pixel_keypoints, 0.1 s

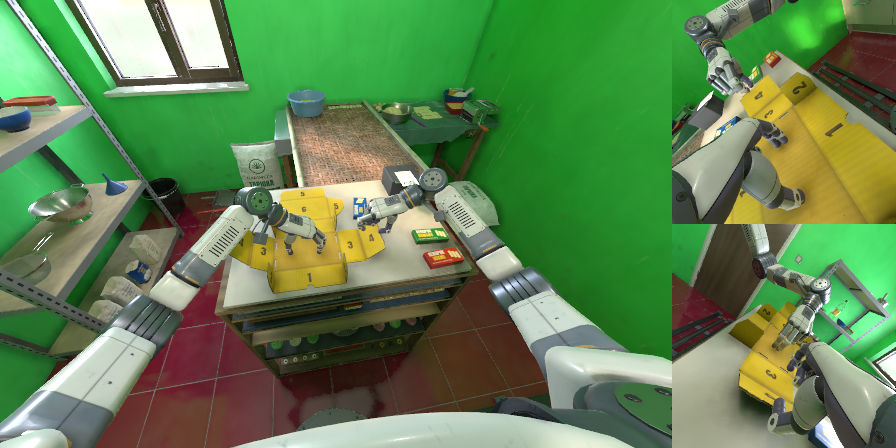R 106 25 686, -33 69 64, -93 -13 -34, 27, tips 17 18 106, 16 77 107, 6 44 74, -10 40 66, -22 39 60. L -93 79 684, 1 69 72, -99 10 -9, 72, tips 15 -1 124, 23 -87 125, 6 -89 125, -10 -40 65, -22 -39 58. Base. Head -9 46. Camera 573, 0 -70 -71

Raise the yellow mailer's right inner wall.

R553466506539511501529508505t500502499i500500500m500500500r500500499l500500500 L465503524452546518485541521t500499501i500496500m500498501r500500500l501500499 B500500500 E501500
